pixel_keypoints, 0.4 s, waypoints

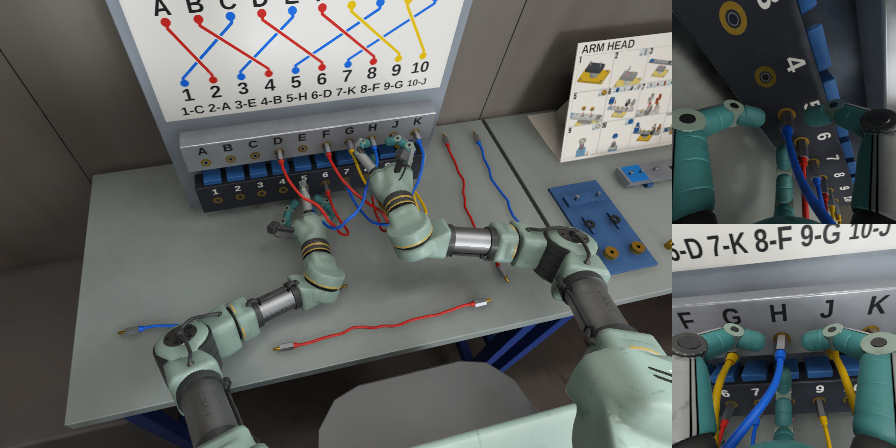R 84 -168 909, -24 -81 54, 78 18 60, 40, tips 0 -28 133, 24 13 133, -25 14 132. L -73 -70 991, -19 -78 60, -7 -60 -80, 42, tips 0 29 133, 25 -14 132, -25 -14 132. Base. Camera 1698, 3 -57 -82

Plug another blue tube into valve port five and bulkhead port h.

R603450344565379374590398379t500500499i501501500m499501500 L449566381440488410447524411t500500499i501500500m499500500
